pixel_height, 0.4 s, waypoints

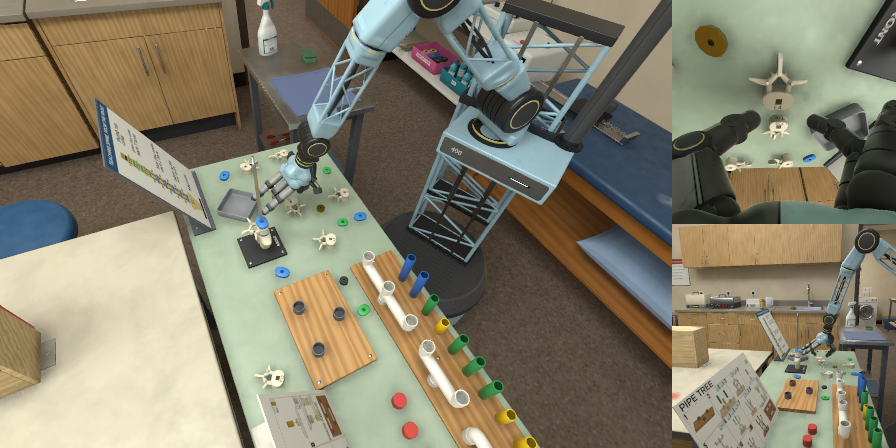R -88 866 817, -27 96 11, -75 -14 -64, 60, tips 0 -43 167, 30 124 157, 0 41 169, -30 124 157. Base. Camera 934, 6 78 62, 100 -8 0

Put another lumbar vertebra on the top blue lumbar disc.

R290202020500501500501t500500499i500500500m500499499r500499500 B500500500
